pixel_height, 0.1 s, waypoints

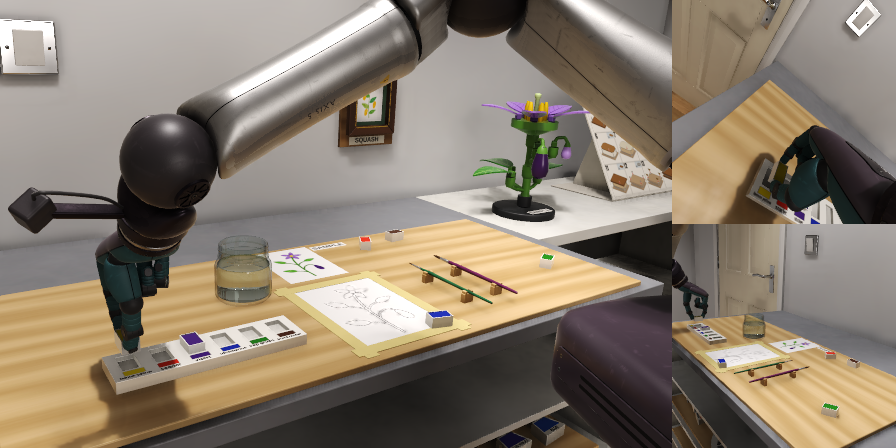R -211 299 583, -2 100 4, -55 -4 84, 14, tips 15 26 124, 15 66 125, 7 45 63, -10 43 56, -22 41 51. Base. Camera 359, 1 28 96, 100 -4 0

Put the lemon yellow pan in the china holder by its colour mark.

R124337051500501500486t501510498i501490497m500500500r500500500l500500500 B499500500
